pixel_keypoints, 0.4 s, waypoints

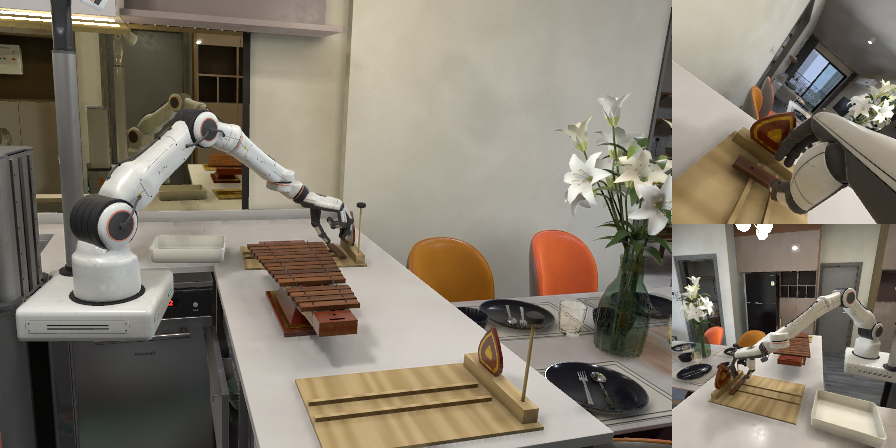R -5 45 1970, 24 92 30, 93 -30 20, 33, tips 21 39 176, 34 94 178, 9 94 178, -14 57 94, -30 55 85. Base. Camera 589, 5 -97 -24

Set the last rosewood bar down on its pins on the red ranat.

R489472502493522504504516503t500500500m500500500r500500500l500500500 B500500500
